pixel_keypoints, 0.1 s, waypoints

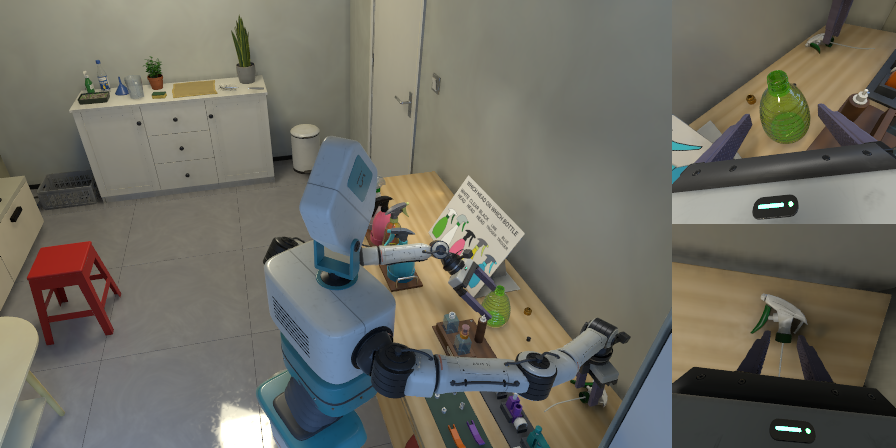R 717 483 1388, 15 79 59, 20 56 -81, 50. L 528 268 1639, 71 71 2, -49 51 -71, 124. Base. Camera 1239, -2 -82 -57

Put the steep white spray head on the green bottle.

R752718510738741509753771509 L636588500655646500665607501 B500500500
